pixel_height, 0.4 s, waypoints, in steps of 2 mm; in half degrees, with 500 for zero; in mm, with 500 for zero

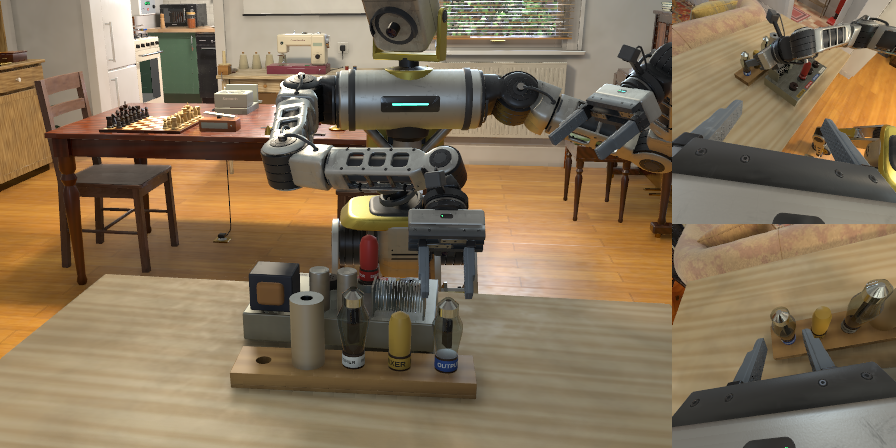R 152 410 961, -7 64 -76, -100 0 10, 50. L 394 248 1174, -78 56 -28, -34 0 94, 110. Camera 1355, 0 31 95, 100 1 0

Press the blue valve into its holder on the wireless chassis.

R446290471500500500500 L578142553
